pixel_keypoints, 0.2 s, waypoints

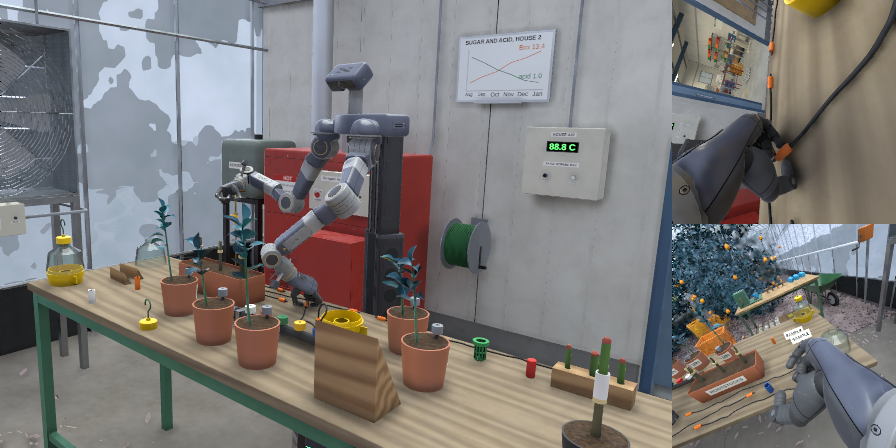R -472 -102 2435, 28 68 -68, -94 4 -35, 22, tips 16 21 106, 16 73 108, 6 43 74, -10 40 66, -21 39 60. L -102 289 1916, 1 82 57, -100 -5 8, 10, tips 18 -29 107, 17 -65 108, 6 -43 75, -10 -40 66, -22 -39 59. Base. Camera 624, 3 -98 -18

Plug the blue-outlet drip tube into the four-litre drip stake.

R390439500t500500501i500500500m500500500r500500500l500500499 L469582500465621500475622500t500500500i500500500m500499500r500500499l501500500 B500500500
